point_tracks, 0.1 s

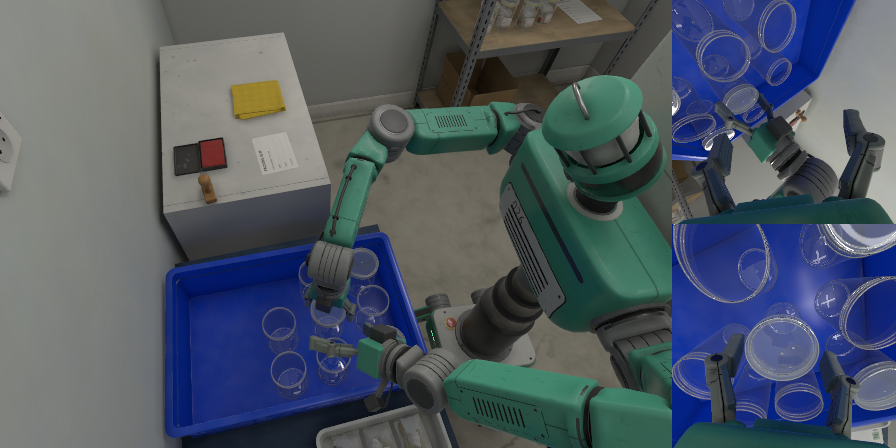R -15 196 957, -3 56 83, 94 29 -17, 88. L 6 210 792, -67 -13 73, -74 1 -67, 116. Base. Camera 1044, 2 -56 -83
0: (329.4, 285.1, 0.858)
1: (306.8, 300.5, 0.966)
2: (350.8, 315.8, 0.948)
10: (385.6, 356.1, 0.704)
11: (310.0, 340.5, 0.747)
12: (362.9, 326.7, 0.838)
base: (0.000, 0.000, 0.000)

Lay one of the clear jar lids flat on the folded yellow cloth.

0: (329.3, 285.0, 0.859)
1: (306.7, 300.3, 0.967)
2: (350.6, 315.6, 0.949)
10: (385.6, 355.9, 0.704)
11: (310.0, 340.3, 0.746)
12: (362.8, 326.6, 0.838)
